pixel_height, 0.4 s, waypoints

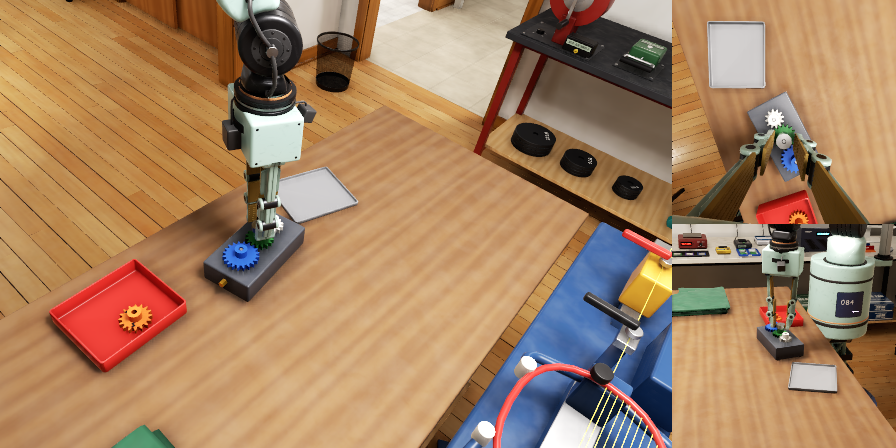R -52 631 662, 0 100 0, 42 0 -91, 38. Camera 736, 9 68 72, 99 -13 0

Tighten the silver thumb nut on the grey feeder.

R259218105500474500499
